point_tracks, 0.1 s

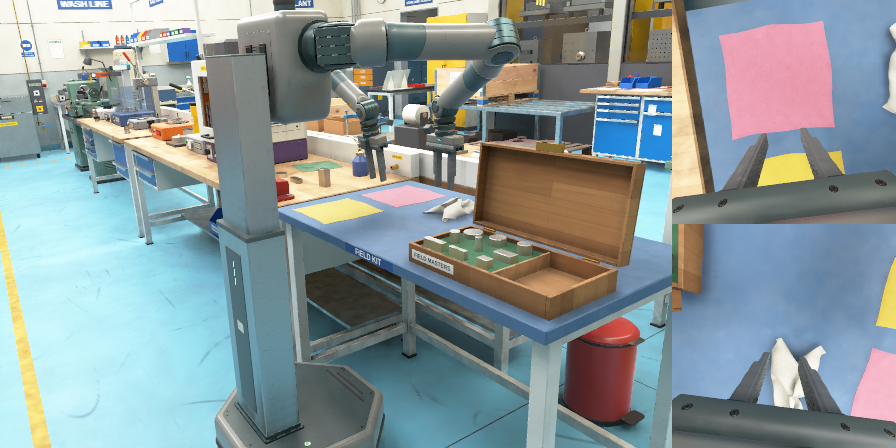R 363 -133 1856, 5 95 29, -54 -22 81, 49. L 162 -182 2140, 18 92 36, 53 22 -82, 55. Base. Camera 566, -5 -95 -30
0: (443.7, 147.7, 1.821)
1: (450.8, 185.1, 1.828)
2: (436.2, 181.7, 1.884)
10: (372.2, 145.8, 2.097)
11: (382.9, 177.3, 2.110)
12: (371.2, 174.4, 2.171)
base: (0.000, 0.000, 0.000)

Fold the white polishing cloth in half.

0: (443.9, 154.1, 1.823)
1: (451.5, 191.4, 1.830)
2: (436.0, 187.7, 1.888)
